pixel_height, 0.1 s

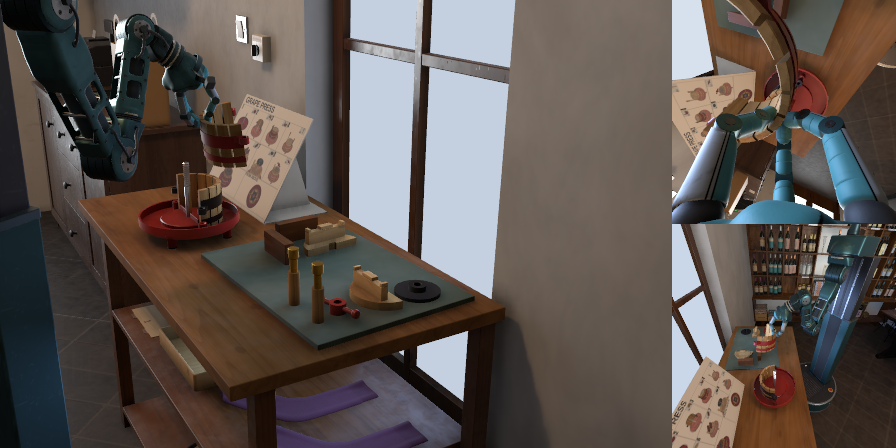R -308 360 1661, 13 94 31, -95 21 -23, 5, tips 0 -18 154, 6 4 149, -6 3 148. Base. Camera 678, 0 34 94, 100 0 0

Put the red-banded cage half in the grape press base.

R177119316501486500501t500534477i492483490m507483491 B500500500
